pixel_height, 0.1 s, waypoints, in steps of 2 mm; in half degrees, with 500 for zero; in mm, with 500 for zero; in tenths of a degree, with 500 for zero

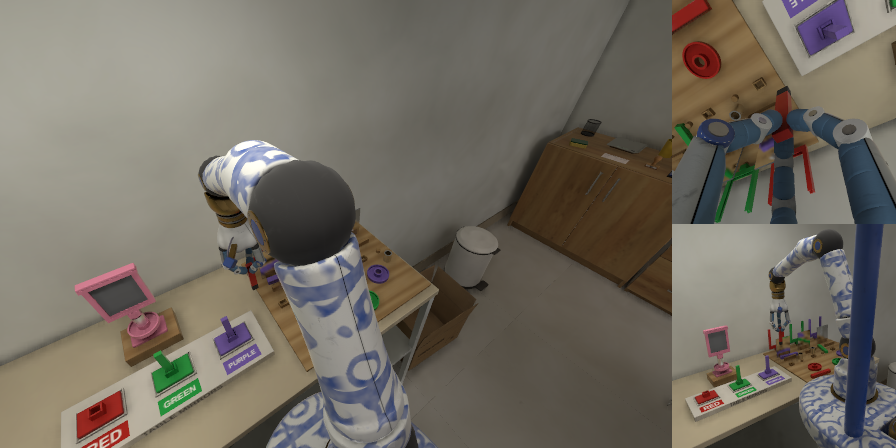R -209 524 462, 0 100 1, -91 0 42, 8, tips 0 -11 146, 10 6 145, -12 7 146. Base. Camera 1618, 0 65 76, 100 0 0

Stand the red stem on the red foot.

R215280549499499500492t500511494i489494494m512491492 B501500500
